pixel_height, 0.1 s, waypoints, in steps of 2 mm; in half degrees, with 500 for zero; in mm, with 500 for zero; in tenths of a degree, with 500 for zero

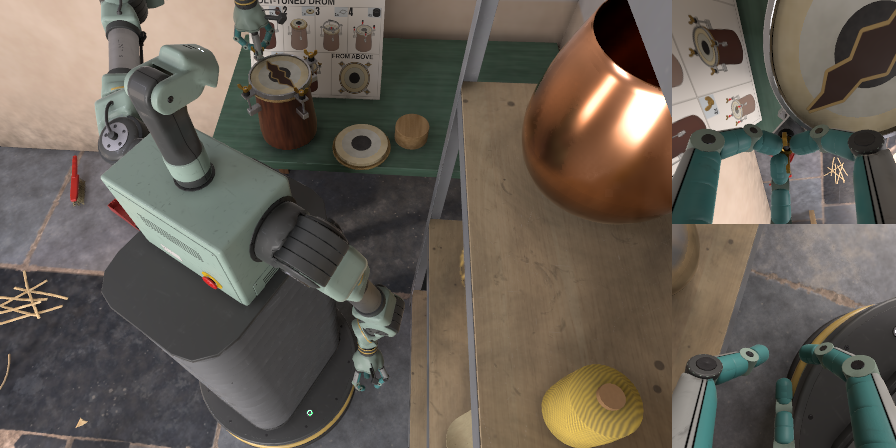R 36 1506 352, 2 91 -42, -94 15 30, 36, tips 0 -26 146, 22 13 147, -22 13 147. L -258 848 1108, 1 100 0, 29 0 -96, 10, tips 0 15 131, 11 -4 130, -8 -9 130. Base. Camera 1839, -4 85 53, 100 4 0

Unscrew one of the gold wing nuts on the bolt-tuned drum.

R368381166500500500499t500500501i501500500m500500500 L256052495500382501490t500491495i488502494m505512493 B501500499
